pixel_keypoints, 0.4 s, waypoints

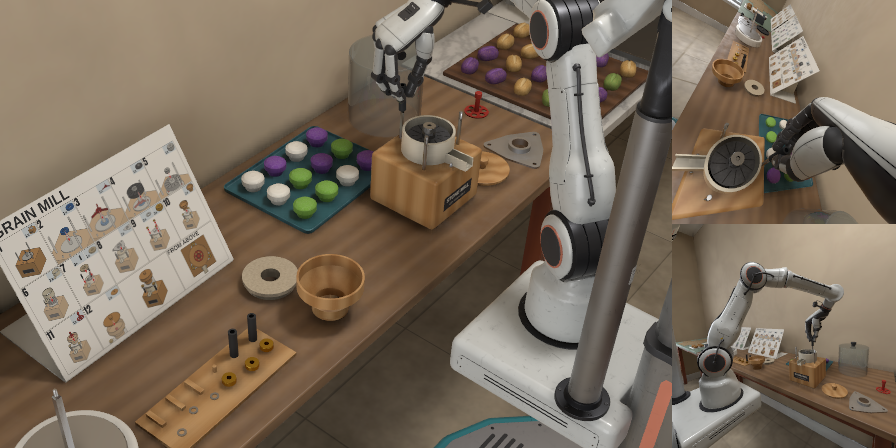R 138 -275 1968, 0 79 61, -91 26 -33, 4, tips 22 51 177, 34 76 178, 9 77 178, -14 61 80, -31 59 72. Base. Camera 1275, 1 -78 -63

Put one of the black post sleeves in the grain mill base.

R568237508568314507561316508t501506498i499496498m499498499r500500500l501500500 B500500500
